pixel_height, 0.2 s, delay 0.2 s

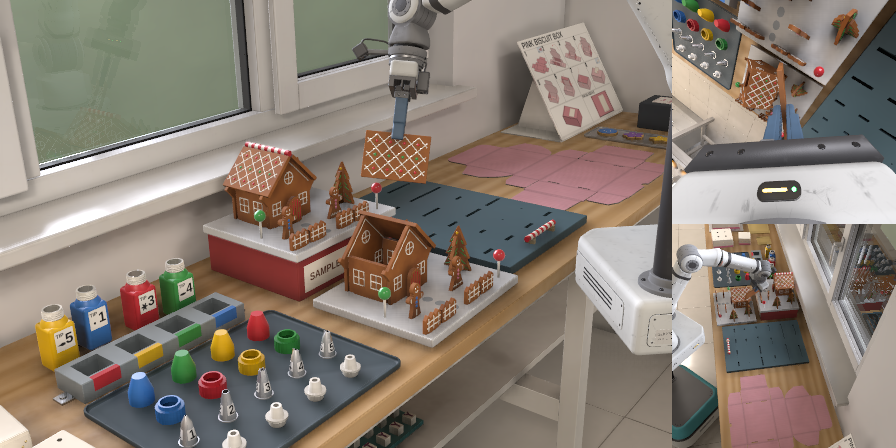R 98 390 1434, -15 92 -37, 11 39 91, 6. Base. Camera 639, -1 36 93, 100 4 0

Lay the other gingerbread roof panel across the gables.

R386152243485533499501 B500500500
